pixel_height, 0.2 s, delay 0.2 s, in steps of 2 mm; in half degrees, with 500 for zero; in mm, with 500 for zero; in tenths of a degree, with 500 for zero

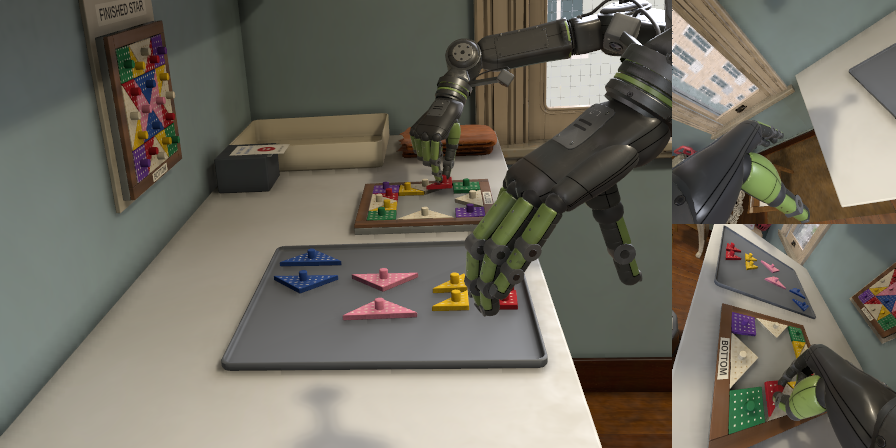R 168 414 1416, 0 100 0, -67 0 -75, 1, tips 15 35 124, 16 58 126, 6 44 66, -10 41 59, -22 41 53. L 149 252 552, 0 100 0, 99 0 11, 96, tips 15 12 123, 21 -106 124, 4 -106 125, -13 -107 122, -28 -104 102. Base. Camera 1223, -3 33 94, 100 8 0

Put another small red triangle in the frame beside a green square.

R441177400500499500499t501506499i501494498m500500500r500500500l501499501 L555278486
